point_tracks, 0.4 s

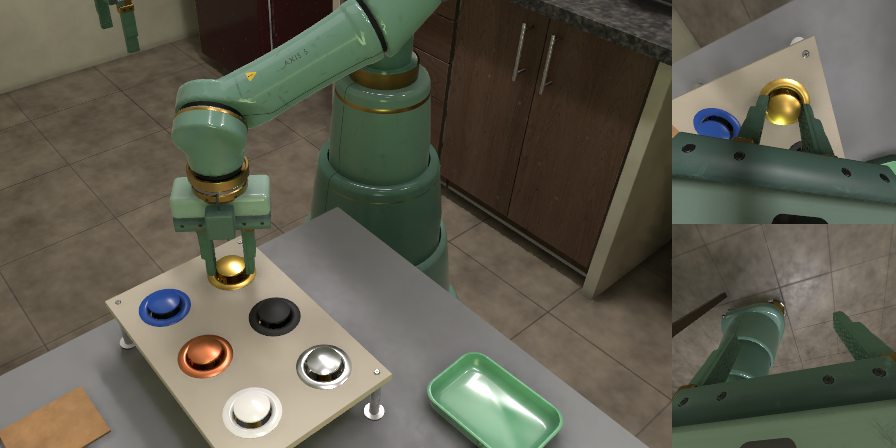R -387 -341 1208, -1 77 64, -59 -52 62, 110. L -133 49 854, 0 77 64, 100 -4 5, 37. Base. Camera 1481, 1 -77 -64
0: (103.4, -36.4, 1.131)
1: (132.6, 44.8, 1.168)
2: (103.9, 19.4, 1.248)
10: (219.3, 185.8, 0.777)
11: (252.2, 261.2, 0.855)
12: (206.8, 263.1, 0.853)
base: (0.000, 0.000, 0.000)

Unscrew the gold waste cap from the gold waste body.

0: (103.5, -36.5, 1.131)
1: (132.7, 44.8, 1.168)
2: (103.9, 19.4, 1.248)
10: (219.8, 185.1, 0.777)
11: (243.7, 250.5, 0.870)
12: (216.0, 273.6, 0.837)
